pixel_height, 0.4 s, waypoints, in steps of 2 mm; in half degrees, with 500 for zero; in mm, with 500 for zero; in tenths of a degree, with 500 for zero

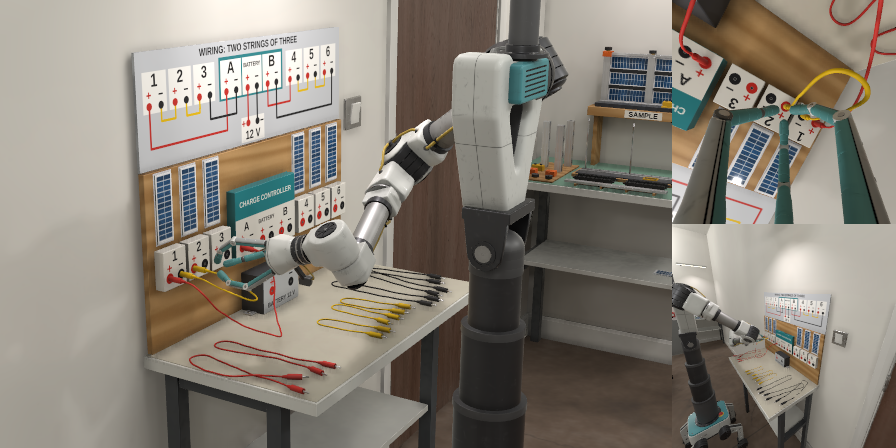R -237 650 1964, -81 32 49, -52 0 -86, 18, tips 0 -15 199, 14 9 199, -13 7 199. Base. Camera 1631, 0 27 96, 100 0 0

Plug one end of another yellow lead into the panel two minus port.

R257260495462520449501t500499500i500499500m499501501 B500500500
